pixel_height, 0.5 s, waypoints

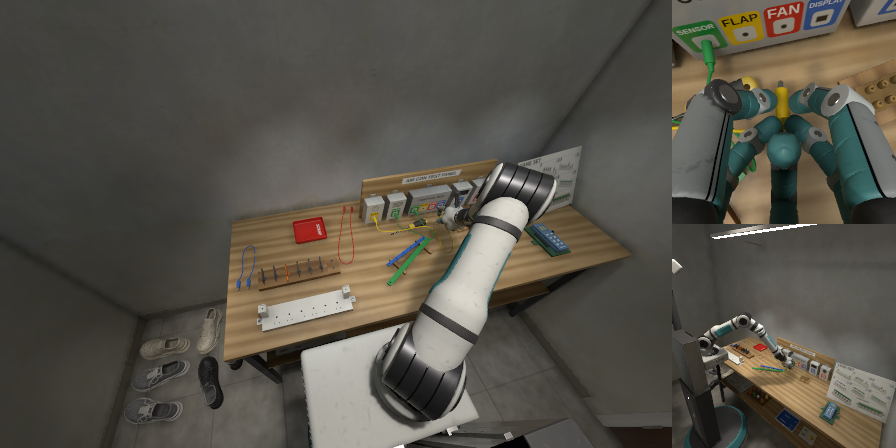R 486 778 716, -1 74 67, 60 54 -59, 19, tips 0 -23 147, 19 -6 147, 4 8 145, 12 -17 94, -10 -2 144. Base. Head -14 49. Camera 878, 0 75 66, 100 0 0

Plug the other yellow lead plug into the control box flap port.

R430216062505481500496t500500500i500500500m494496496r500500500l507504495 B500499500 E500500
